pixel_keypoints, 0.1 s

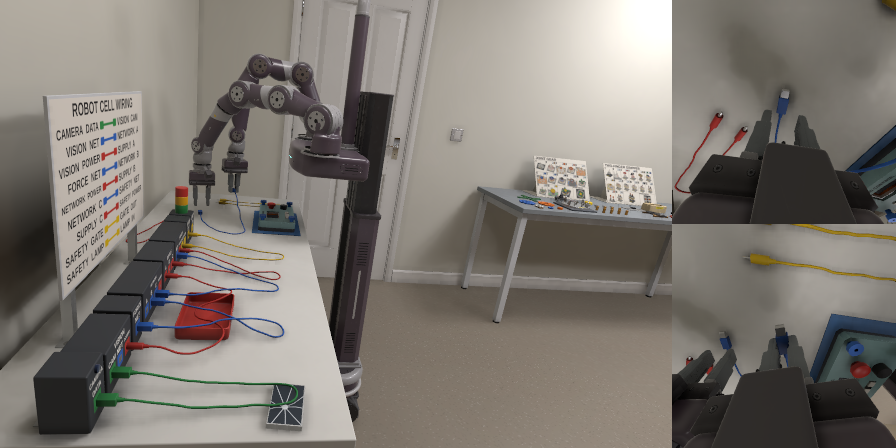R -422 -143 1747, -13 95 29, 88 -3 48, 15. L -530 -86 1673, -11 95 29, 93 -1 37, 35. Base. Camera 1322, 12 -95 -29

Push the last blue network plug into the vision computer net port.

R399404500395447502399447498 L365426504372471503357471503 B500500500
